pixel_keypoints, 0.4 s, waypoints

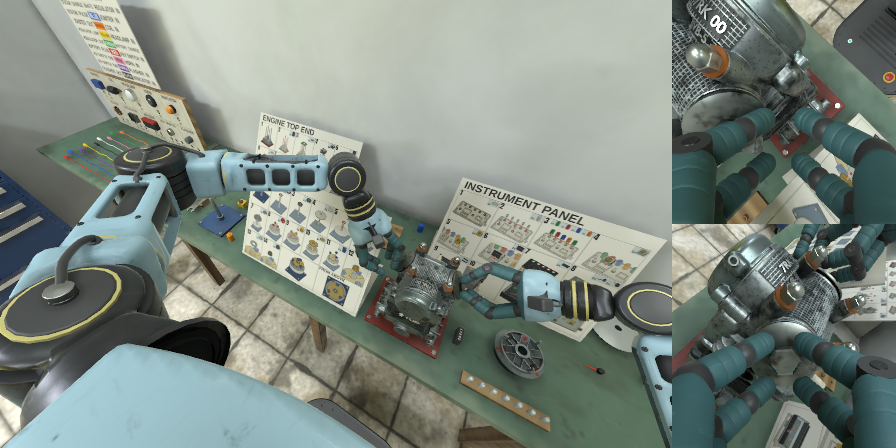R 263 124 488, -73 4 69, 1 -100 7, 12, tips 18 -14 131, 19 14 131, -19 14 131, -19 -14 131. L 106 84 548, 40 79 46, -90 42 7, 12, tips 19 14 131, 19 -14 131, -19 -14 131, -19 14 131. Base. Head 31 49. Camera 1465, 0 -66 -75

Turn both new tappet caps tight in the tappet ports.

R713606501635598525630586475t500501500i500500500m500500500r500499500 L523482506533553506549542505t500500499i500495502m500500500r500500500 B500500500
